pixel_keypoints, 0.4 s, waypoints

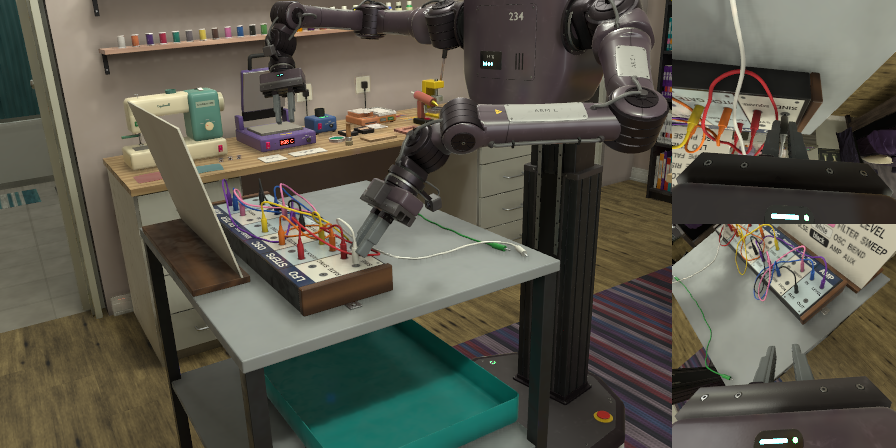R -128 -267 1623, 8 96 -25, -98 12 18, 22. L 43 41 1118, -55 83 -4, 47 27 -84, 10. Base. Camera 491, -6 -94 -33

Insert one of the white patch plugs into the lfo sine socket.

R446276500456339500440342500 L562463505528552510522546503 B500500500
